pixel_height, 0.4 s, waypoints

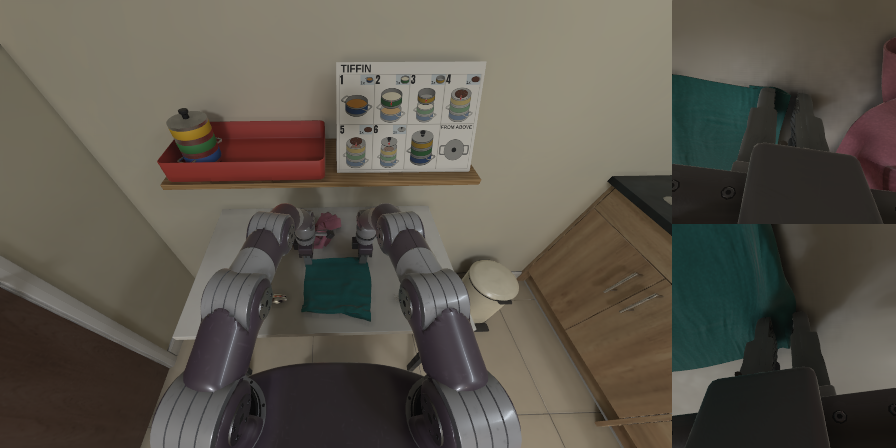R 104 819 555, 0 100 0, 0 0 100, 16. L -107 819 550, 0 100 -1, 0 1 100, 16. Base. Head 0 48. Camera 833, 0 74 67, 100 0 0

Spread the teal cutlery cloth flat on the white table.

R362257015500501499495 L308258014500500501499 B500500500
